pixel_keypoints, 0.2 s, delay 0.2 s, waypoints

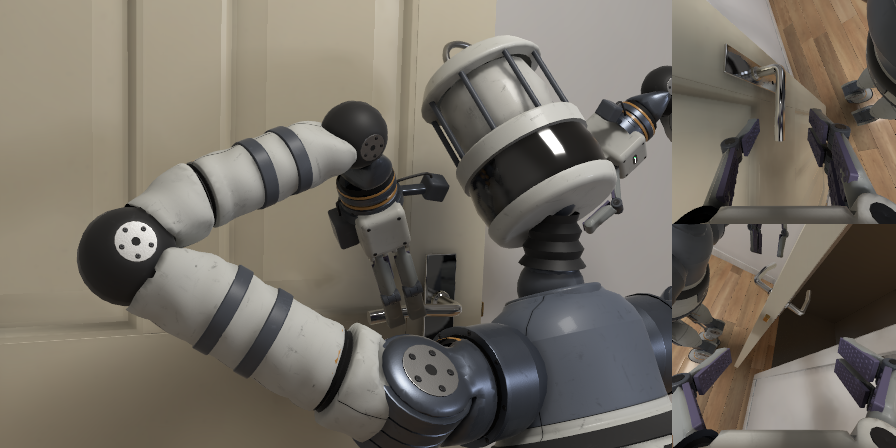R 288 -29 1512, -73 67 -14, -62 -55 56, 120. L 67 75 1292, 21 72 66, 30 60 -75, 62. Camera 1335, 3 -99 -16

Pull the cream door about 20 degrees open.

R772379500749509500675426500 L497443445539626428502510466
